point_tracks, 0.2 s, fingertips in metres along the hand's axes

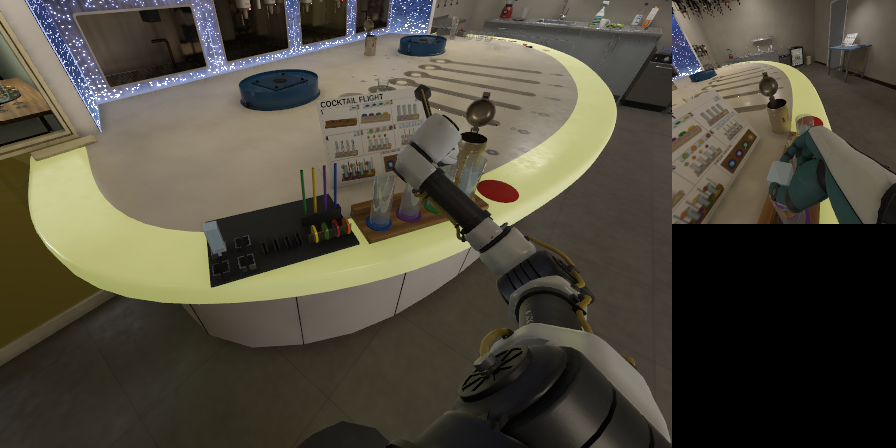R 233 -188 756, -26 8 96, 93 -25 27, 17, tips 16 24 125, 15 68 125, 6 45 63, -11 43 56, -22 42 51. Base. Head -35 41. Camera 595, 0 -74 -67
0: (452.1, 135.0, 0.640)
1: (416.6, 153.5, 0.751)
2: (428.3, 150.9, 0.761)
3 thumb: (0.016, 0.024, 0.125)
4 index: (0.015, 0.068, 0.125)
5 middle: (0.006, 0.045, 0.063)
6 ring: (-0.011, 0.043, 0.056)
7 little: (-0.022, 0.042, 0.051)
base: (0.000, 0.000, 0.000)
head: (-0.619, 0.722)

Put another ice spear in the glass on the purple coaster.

0: (448.4, 147.5, 0.661)
1: (416.7, 163.3, 0.773)
2: (423.5, 161.7, 0.780)
3 thumb: (0.017, 0.033, 0.123)
4 index: (0.016, 0.059, 0.123)
6 ring: (-0.011, 0.044, 0.056)
7 little: (-0.022, 0.042, 0.050)
head: (-0.617, 0.722)
